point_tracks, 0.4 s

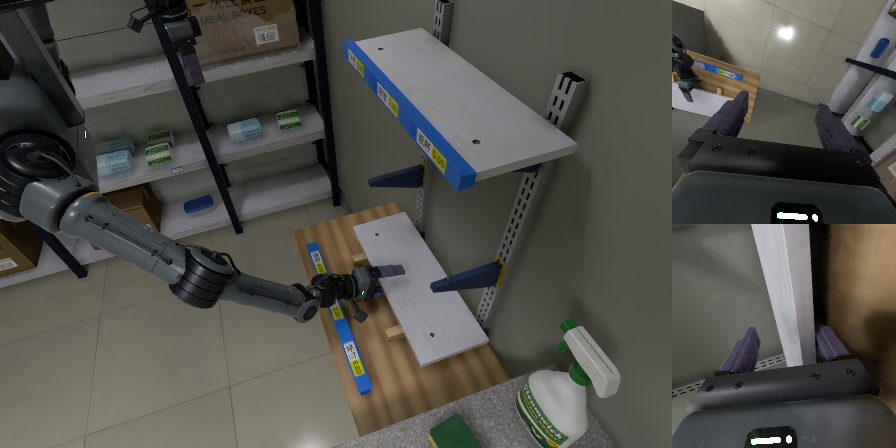R 164 154 1083, 94 -9 33, -17 73 66, 72. L -353 -379 970, 8 69 72, -44 -63 65, 94. Base. Camera 954, -8 -69 -72
0: (354.2, 284.8, 1.043)
1: (398.8, 267.8, 1.053)
2: (389.8, 289.1, 1.114)
10: (174.2, 18.1, 0.883)
11: (188.0, 61.4, 1.006)
12: (197.3, 78.7, 0.933)
base: (0.000, 0.000, 0.000)

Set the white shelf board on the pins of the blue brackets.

0: (354.1, 284.7, 1.043)
1: (395.9, 274.5, 1.072)
2: (392.4, 282.8, 1.095)
10: (174.2, 18.2, 0.883)
11: (188.0, 61.5, 1.007)
12: (197.3, 78.8, 0.933)
